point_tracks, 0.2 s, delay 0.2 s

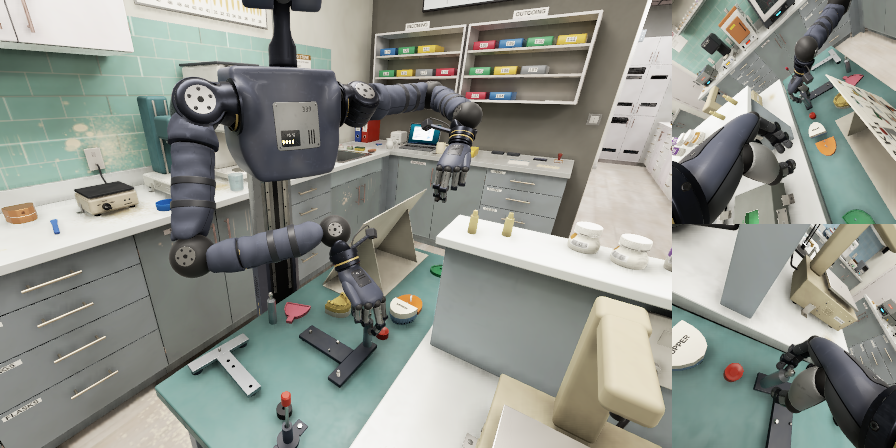R 71 225 713, -1 92 39, 63 31 -71, 27, tips 15 26 124, 24 68 125, 6 67 125, -10 40 66, -21 39 59. L 283 -76 834, -1 92 39, 50 -33 80, 16, tips 15 -32 124, 23 -62 125, 6 -63 125, -10 -40 66, -21 -39 59. Base. Camera 566, 1 -92 -39
0: (369.2, 276.8, 0.666)
1: (359.2, 316.3, 0.729)
2: (373.6, 327.3, 0.696)
3: (0.015, 0.026, 0.124)
4: (0.024, 0.068, 0.125)
5: (0.006, 0.067, 0.125)
6: (-0.010, 0.040, 0.066)
7: (-0.021, 0.039, 0.059)
10: (448.0, 148.8, 0.787)
11: (442.8, 192.7, 0.848)
12: (439.7, 196.2, 0.819)
13: (0.015, -0.032, 0.124)
14: (0.023, -0.062, 0.125)
15: (0.006, -0.063, 0.125)
16: (-0.010, -0.040, 0.066)
17: (-0.021, -0.039, 0.059)
base: (0.000, 0.000, 0.000)

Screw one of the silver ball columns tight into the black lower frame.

0: (370.5, 277.4, 0.660)
1: (356.9, 322.1, 0.708)
2: (377.8, 322.8, 0.707)
3: (0.015, 0.025, 0.124)
4: (0.024, 0.067, 0.125)
10: (448.3, 148.8, 0.787)
11: (443.0, 192.6, 0.848)
12: (439.9, 196.1, 0.820)
14: (0.023, -0.063, 0.126)
15: (0.006, -0.063, 0.126)
